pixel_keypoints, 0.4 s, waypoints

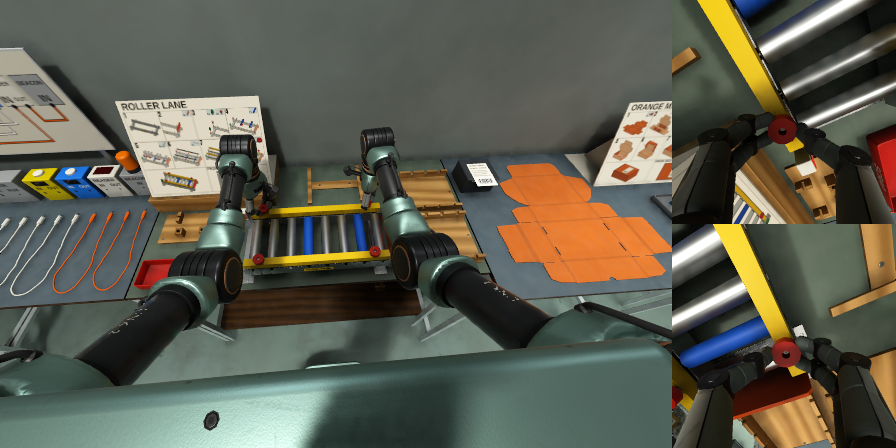R 101 -71 805, 0 56 83, 29 -79 54, 20, tips 0 -18 145, 12 20 146, -12 18 146. L -235 -51 792, 0 56 83, -44 75 -50, 20, tips 0 19 145, 12 -19 146, -12 -18 146. Base. Camera 731, 0 -55 -83

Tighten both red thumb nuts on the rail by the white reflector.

R533426500525467510533464490t500533481i500472488m500476489 L416435500423476511430473489t500477489i500519493m500520492 B500500500
